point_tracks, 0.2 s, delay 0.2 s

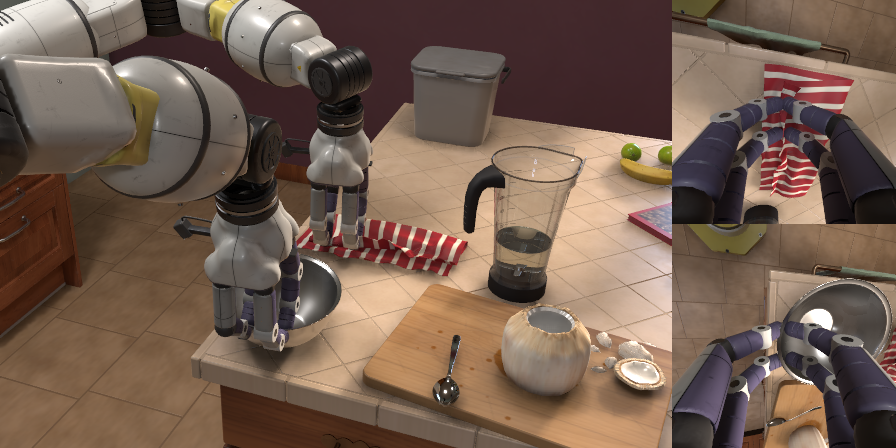R -110 157 1243, 3 76 65, 25 -64 73, 0, tips 30 -10 231, 29 13 232, -29 15 233, -29 -8 231. L 8 19 1597, 0 82 57, 20 -56 80, 0, tips 30 7 236, 29 -12 236, -29 -13 235, -29 12 236. Camera 816, 2 -88 -48
0: (255.3, 269.0, 1.165)
1: (260.7, 330.5, 1.236)
2: (264.8, 320.9, 1.250)
3: (0.030, -0.010, 0.231)
4: (0.029, 0.013, 0.232)
5: (-0.029, 0.015, 0.233)
6: (-0.029, -0.008, 0.231)
10: (339.2, 180.7, 1.528)
11: (340.3, 229.9, 1.605)
12: (338.2, 235.7, 1.589)
13: (0.030, 0.007, 0.236)
14: (0.029, -0.012, 0.236)
15: (-0.029, -0.013, 0.235)
16: (-0.029, 0.012, 0.236)

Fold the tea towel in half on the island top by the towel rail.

0: (255.5, 269.9, 1.166)
1: (260.7, 331.5, 1.237)
2: (264.8, 322.0, 1.251)
3: (0.028, 0.012, 0.218)
4: (0.031, -0.021, 0.213)
5: (-0.027, -0.025, 0.209)
6: (-0.027, 0.015, 0.222)
10: (330.2, 182.8, 1.511)
11: (333.1, 229.5, 1.593)
12: (330.5, 235.9, 1.578)
13: (0.030, -0.005, 0.230)
14: (0.029, 0.005, 0.229)
15: (-0.029, 0.004, 0.229)
16: (-0.029, -0.006, 0.228)
